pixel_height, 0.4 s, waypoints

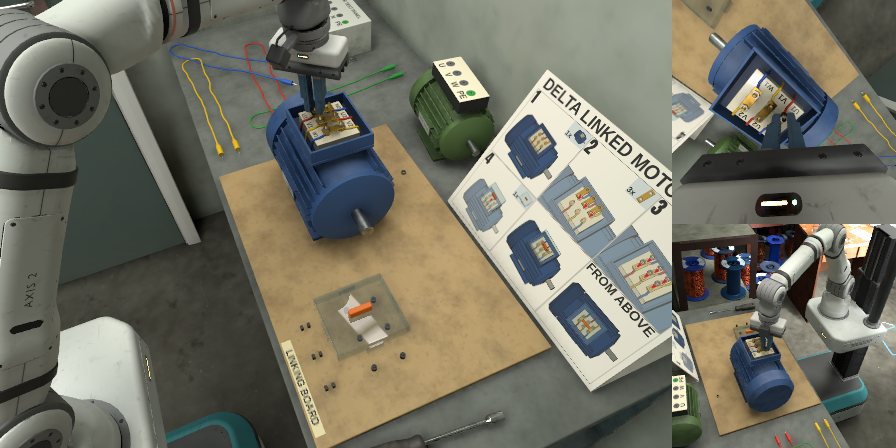R -61 513 663, 0 100 1, -95 0 33, 9. Base. Camera 754, -4 78 62, 100 5 0

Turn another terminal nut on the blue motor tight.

R314104241499505500515 B500500500
